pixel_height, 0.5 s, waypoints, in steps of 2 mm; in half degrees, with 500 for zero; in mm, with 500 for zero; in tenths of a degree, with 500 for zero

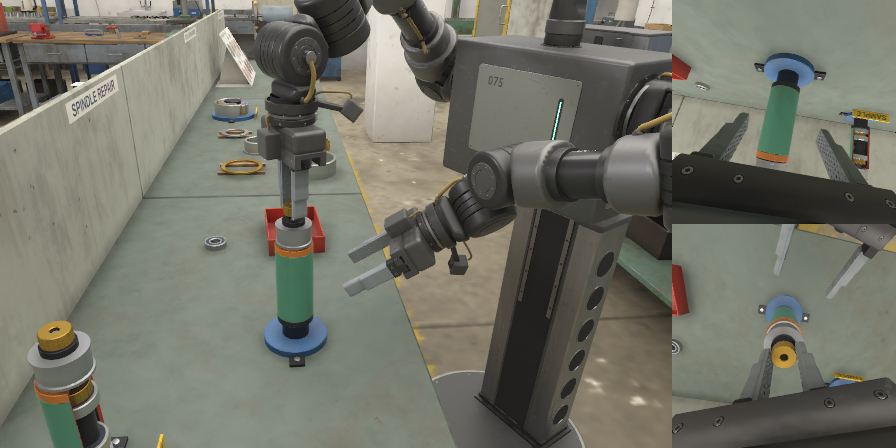R -56 294 660, 0 100 0, 49 0 -87, 29. L 37 396 649, -82 57 8, -9 0 -100, 84. Base. Camera 1353, 1 44 90, 100 -2 0

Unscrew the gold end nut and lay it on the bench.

R292195535500509500473 L355269479 B500500500
